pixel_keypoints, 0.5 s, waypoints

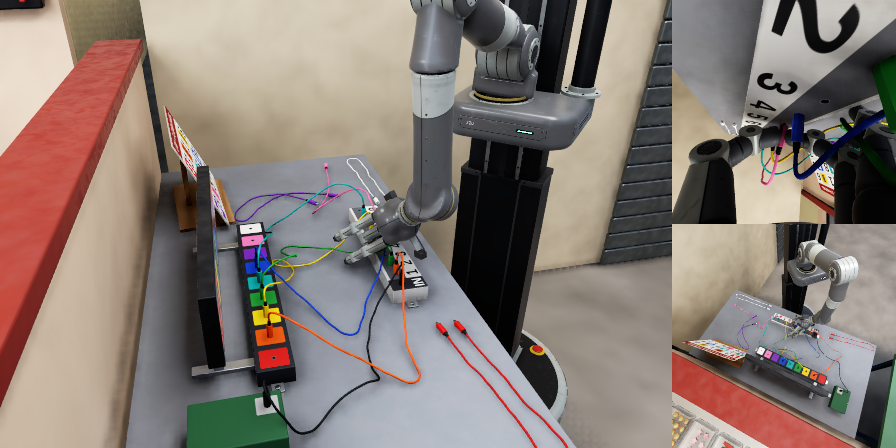R 101 26 1370, -34 28 90, -84 34 -42, 3, tips 0 -16 160, 30 94 177, 0 11 159, -30 94 176. Base. Camera 1535, -1 -88 -48

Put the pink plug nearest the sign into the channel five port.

R561501503541519501537521504t500522484i500500500m500471479r500500500 B500500500
